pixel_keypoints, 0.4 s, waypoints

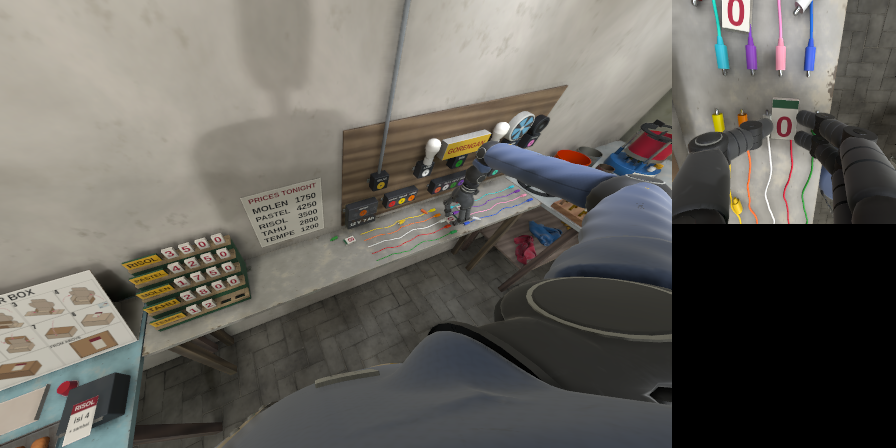R 578 -33 1122, 0 66 75, 34 71 -62, 28, tips 0 -26 176, 15 25 177, -15 25 177. Base. Head -21 49. Camera 884, -1 -66 -76

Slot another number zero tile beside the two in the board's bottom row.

R624462500611486496616493505t500513496i500490498m500490497 B496613500
